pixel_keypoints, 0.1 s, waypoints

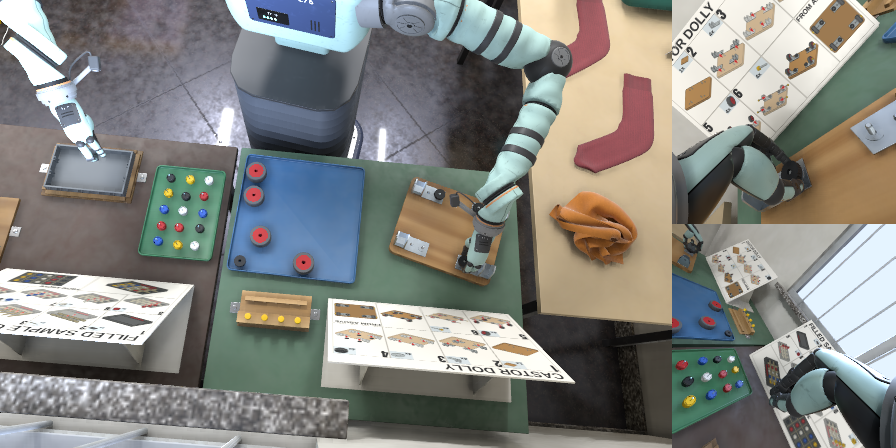R -469 -141 914, 0 47 88, 38 81 -44, 0, tips 12 34 104, 18 42 105, 4 41 105. L 300 86 1077, -6 32 94, 9 -94 33, 12, tips 13 -22 104, 13 -56 105, 5 -37 59. Base. Camera 1065, 6 -32 -94

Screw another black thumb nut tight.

R233330500263387500265398500t500504499i500497499m500499500 L645533499628548498626559502t501493498i501506498m500500498 B500500500
